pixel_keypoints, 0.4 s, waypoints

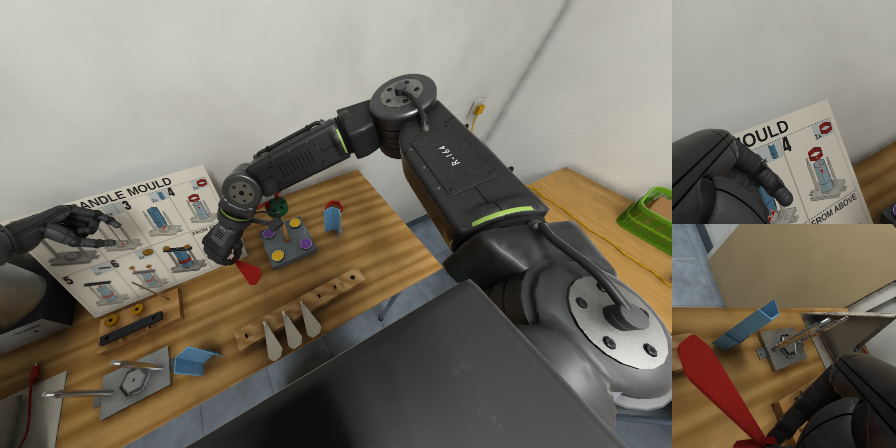R -238 82 520, -14 47 87, -61 65 -45, 0, tips 13 32 105, 14 45 106, 5 37 55, -8 35 50, -18 34 45. L -437 18 434, 53 32 78, 26 82 -51, 16, tips 13 -19 105, 13 -60 106, 5 -36 62, -9 -33 56, -18 -33 50. Base. Head -27 54. Camera 654, 0 -59 -81

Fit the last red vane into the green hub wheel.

R432437535430468529424477528t501507498i502490497m500500500r500500500l500500500 L171480499273523503277503496t501500500i500501500m500500500r500500500l500500500 B500500500
